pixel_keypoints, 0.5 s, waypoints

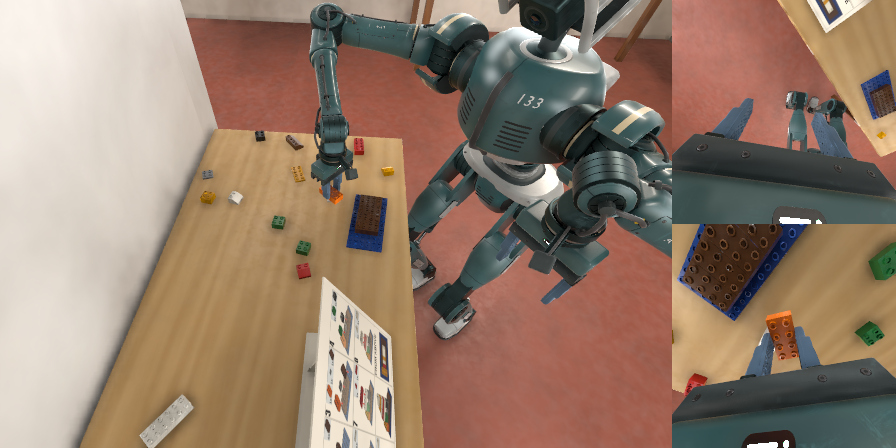R -12 -93 1011, -3 61 79, -69 56 -46, 30. L 308 81 588, -2 61 79, -54 -68 50, 82. Base. Camera 815, 2 -61 -79

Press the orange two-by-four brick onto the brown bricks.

R537398506533443500531451511 L726507500 B500500500
